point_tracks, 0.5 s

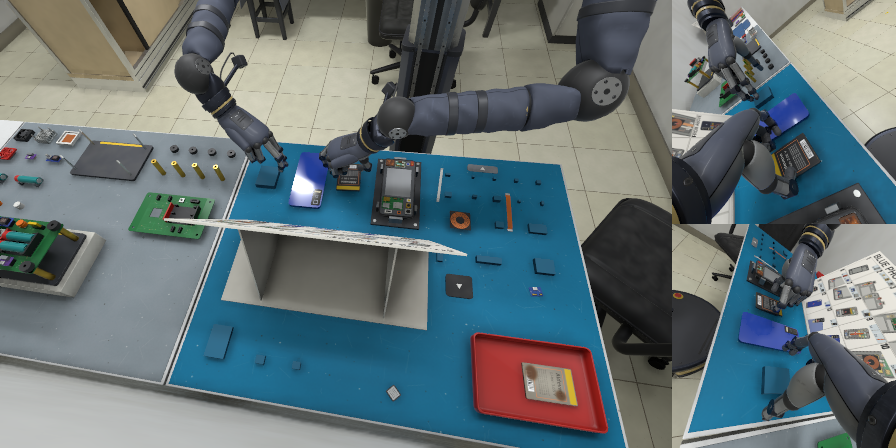R -172 -165 779, 6 49 87, 84 45 -31, 94, tips 15 -8 124, 24 101 126, 6 102 125, -10 40 66, -21 39 60. L 24 -134 779, 7 43 90, 99 11 -13, 36, tips 15 -12 112, 15 -82 113, 6 -44 74, -10 -40 66, -21 -39 59. Base. Camera 649, -5 -49 -87
0: (249.5, 116.3, 0.675)
1: (246.2, 146.2, 0.797)
2: (282.5, 164.2, 0.761)
3: (0.015, -0.008, 0.124)
4: (0.024, 0.101, 0.126)
5: (0.006, 0.102, 0.125)
6: (-0.010, 0.040, 0.066)
7: (-0.021, 0.039, 0.060)
10: (342.5, 134.4, 0.671)
11: (356.6, 168.9, 0.776)
12: (333.7, 166.9, 0.783)
13: (0.015, -0.012, 0.112)
14: (0.015, -0.082, 0.113)
15: (0.006, -0.044, 0.074)
16: (-0.010, -0.040, 0.066)
17: (-0.021, -0.039, 0.059)
base: (0.000, 0.000, 0.000)

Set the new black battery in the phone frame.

0: (249.8, 116.3, 0.675)
1: (246.4, 146.1, 0.797)
2: (282.7, 164.2, 0.761)
3: (0.015, -0.009, 0.124)
6: (-0.010, 0.041, 0.066)
10: (343.5, 136.0, 0.676)
11: (357.1, 170.1, 0.780)
12: (334.1, 168.1, 0.787)
14: (0.015, -0.082, 0.114)
15: (0.006, -0.044, 0.073)
17: (-0.022, -0.040, 0.058)
base: (0.000, 0.000, -0.001)
